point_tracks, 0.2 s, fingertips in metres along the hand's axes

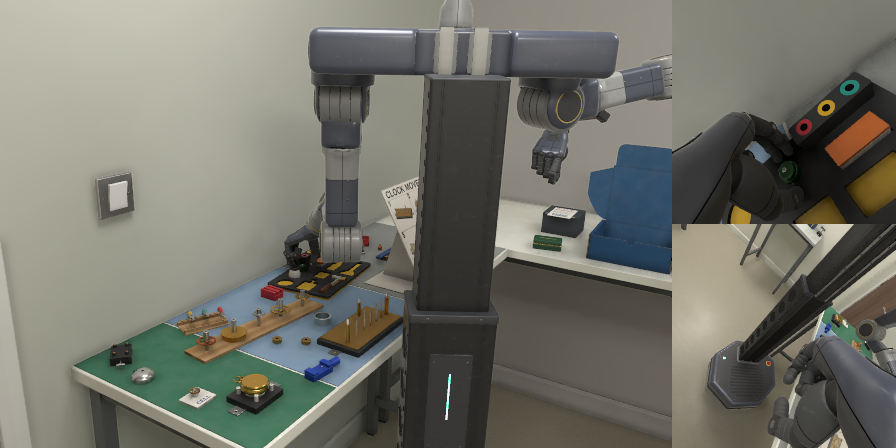R 549 -101 1579, -2 95 30, -48 26 -84, 8, tips 17 31 107, 18 63 108, 6 43 74, -10 41 66, -22 39 60. L -93 118 1769, -1 95 30, 83 18 -53, 37, tips 15 -20 124, 24 -72 125, 6 -72 125, -10 -41 63, -22 -40 57. Base. Camera 666, 2 -95 -30
0: (557.8, 135.9, 1.543)
1: (553.1, 182.1, 1.590)
2: (551.0, 184.3, 1.567)
3 thumb: (0.017, 0.031, 0.107)
4 index: (0.018, 0.063, 0.108)
5 middle: (0.006, 0.043, 0.074)
6 ring: (-0.010, 0.041, 0.066)
7 little: (-0.022, 0.039, 0.060)
10: (302.0, 224.3, 1.733)
11: (310.2, 266.9, 1.754)
12: (294.0, 262.5, 1.784)
13 thumb: (0.015, -0.020, 0.124)
14 index: (0.024, -0.072, 0.125)
15 middle: (0.006, -0.072, 0.125)
16 ring: (-0.010, -0.041, 0.063)
17 little: (-0.022, -0.040, 0.057)
base: (0.000, 0.000, 0.000)

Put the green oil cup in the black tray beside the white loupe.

0: (557.7, 135.9, 1.543)
1: (553.0, 182.0, 1.591)
2: (550.9, 184.2, 1.567)
4 index: (0.017, 0.063, 0.108)
7 little: (-0.021, 0.039, 0.060)
10: (301.9, 224.4, 1.733)
11: (310.0, 266.9, 1.754)
12: (294.1, 262.6, 1.784)
13 thumb: (0.015, -0.021, 0.124)
15 middle: (0.007, -0.072, 0.125)
16 ring: (-0.010, -0.041, 0.066)
17 little: (-0.021, -0.040, 0.059)
